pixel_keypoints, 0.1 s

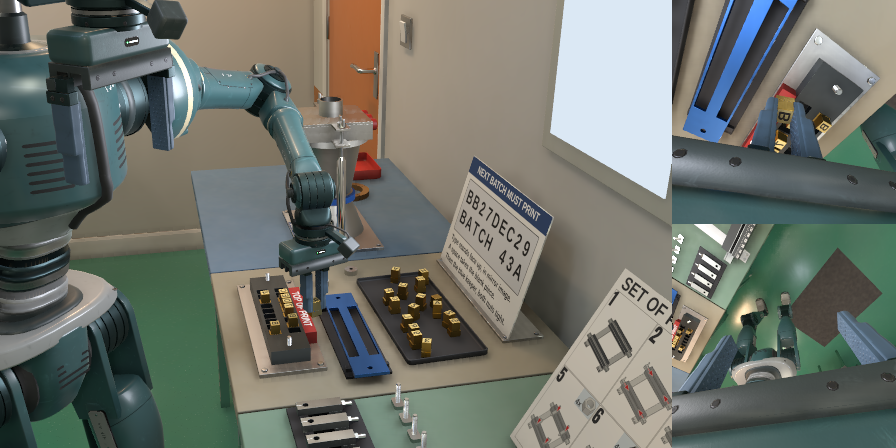R -203 -67 768, 0 93 38, -46 33 -82, 110. L -38 137 1411, 0 92 38, -85 21 -49, 15. Base. Camera 749, 0 -93 -38

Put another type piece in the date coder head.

R274201500 L461525502456619505467618497 B500500500
